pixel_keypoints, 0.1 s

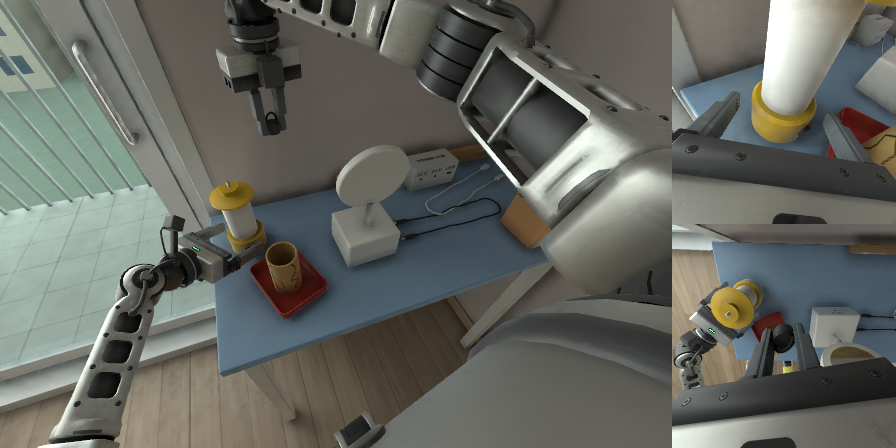R -113 -175 486, 0 68 73, 83 -41 38, 24. L -217 31 613, 45 -34 82, 87 36 -33, 103. Base. Head -30 47. Camera 516, 0 -68 -74

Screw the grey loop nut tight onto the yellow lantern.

R395257493409373504419367488 L365547533431528529389498527 B500500500
